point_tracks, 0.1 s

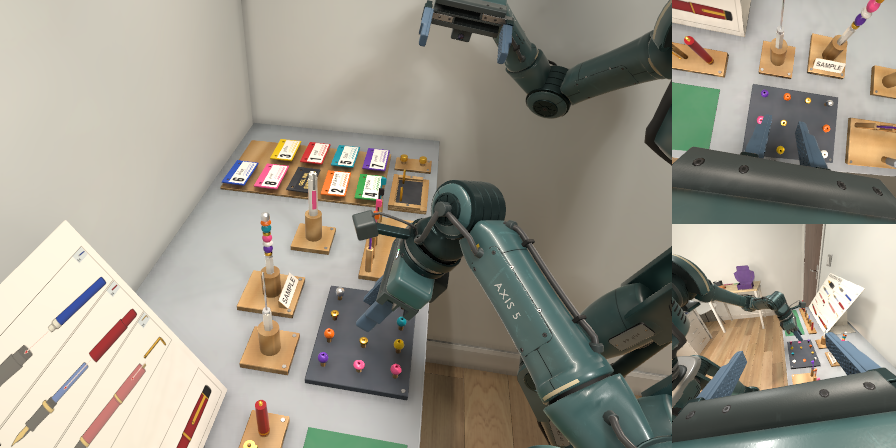R 193 -271 788, -23 78 -58, -97 -24 6, 110. L 46 114 690, -46 62 64, 26 -59 76, 34. Camera 593, 1 -79 -61
0: (468.6, 1.9, 0.858)
1: (504.7, 53.7, 0.785)
2: (420.4, 34.7, 0.792)
10: (420.5, 256.3, 0.613)
11: (373.8, 294.5, 0.711)
12: (365.2, 323.8, 0.669)

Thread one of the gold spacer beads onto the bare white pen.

0: (468.6, 1.9, 0.858)
1: (504.7, 53.7, 0.785)
2: (420.4, 34.8, 0.792)
10: (414.4, 269.9, 0.637)
11: (371.6, 306.7, 0.733)
12: (363.2, 335.6, 0.692)
